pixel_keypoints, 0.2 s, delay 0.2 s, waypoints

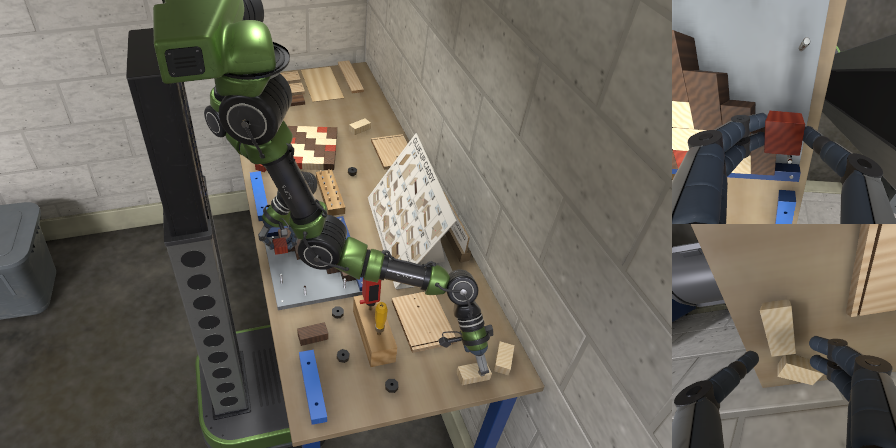R 360 345 1466, 23 65 72, -18 -70 69, 55, tips 0 -37 145, 12 36 147, -12 36 147. L -170 61 1746, 0 72 69, -97 15 -17, 34, tips 0 26 145, 12 -25 146, -12 -25 146. Base. Camera 1345, 0 -72 -69

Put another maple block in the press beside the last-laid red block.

R637666502646723499634682503t500501500i500501500m500500500 L441484500438529501451526500t500487496i500510497m500510497 B499500500
